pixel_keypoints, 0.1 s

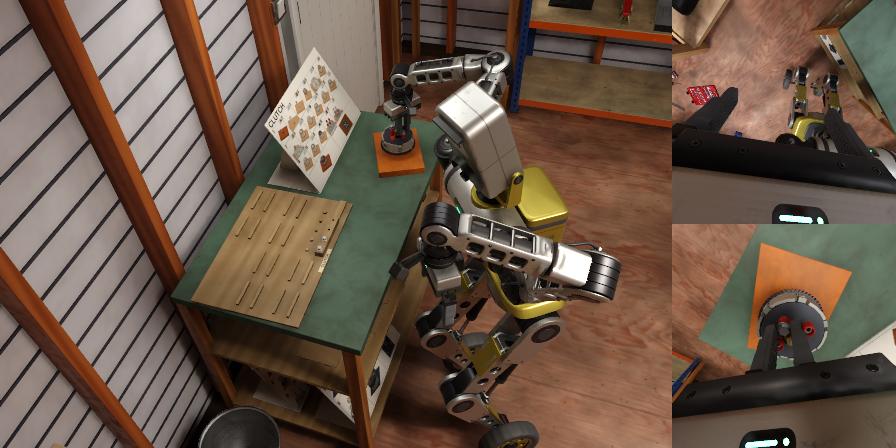R 218 -307 2111, 11 66 74, -85 45 -28, 18. L 198 137 1272, 10 66 75, -24 -71 66, 110. Base. Camera 1527, -10 -66 -75

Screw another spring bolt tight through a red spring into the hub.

R565313500570354500561361500
